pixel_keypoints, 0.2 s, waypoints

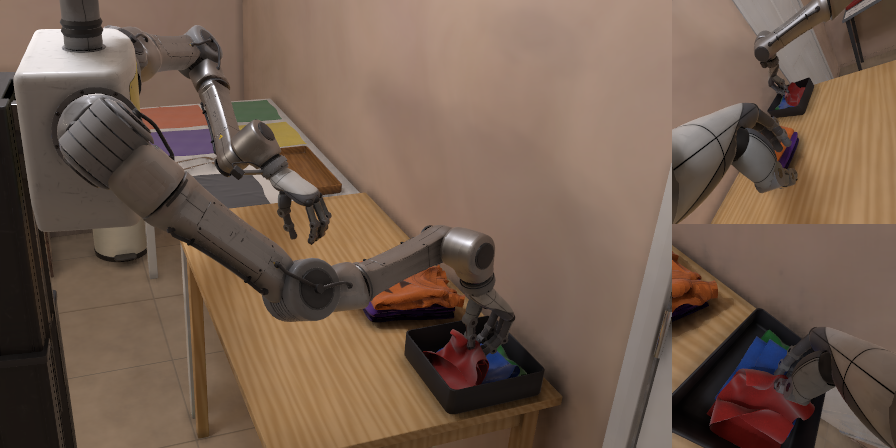R 277 239 1548, -28 90 33, 89 12 43, 0, tips 18 45 133, 24 61 135, 6 61 134, -11 57 131. L -73 24 1720, 9 92 38, -88 -11 47, 35, tips 14 -25 134, 25 -76 135, 6 -76 135, -11 -77 131. Base. Camera 1747, 4 -90 -44

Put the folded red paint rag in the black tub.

R663598502638676502646677502t501514494i499491496m500496498r500501500 L461439500455513501478517499t500500500i500500500m500500500r500500500 B500500500
